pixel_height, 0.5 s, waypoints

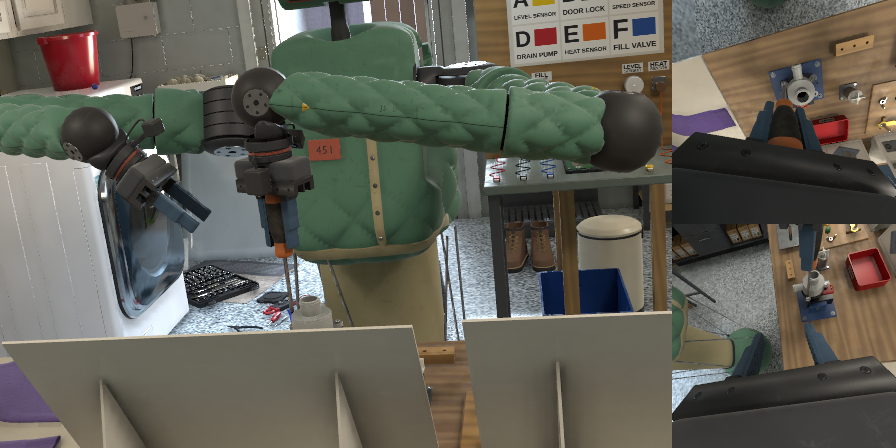R -261 341 1368, 70 70 -10, -14 0 -99, 55. L -123 365 1279, 0 100 0, 80 0 -60, 29. Camera 584, -3 27 96, 99 12 0

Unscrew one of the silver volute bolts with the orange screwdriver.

R195217244500500500500 L281241215500486500471
